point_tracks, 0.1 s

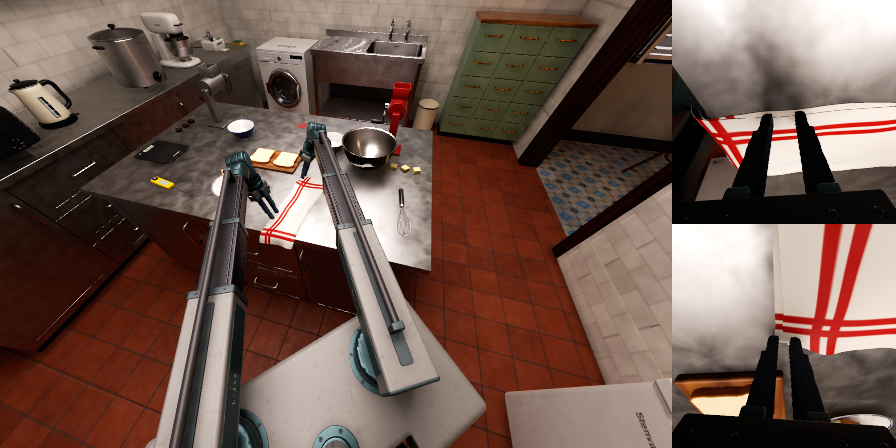R -152 -232 1059, -31 54 78, -38 68 -62, 12. L -252 -43 908, 30 68 67, 35 -73 58, 24. Camera 696, 0 -63 -78
0: (308.4, 154.2, 0.966)
1: (304.4, 172.2, 1.069)
2: (301.3, 175.8, 1.050)
10: (257.0, 189.3, 0.828)
11: (275.5, 208.6, 0.921)
12: (269.9, 216.3, 0.895)

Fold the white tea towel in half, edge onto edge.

0: (308.3, 154.1, 0.968)
1: (304.5, 171.9, 1.072)
2: (301.2, 175.8, 1.051)
10: (256.2, 190.2, 0.826)
11: (274.8, 209.5, 0.919)
12: (269.1, 217.3, 0.893)
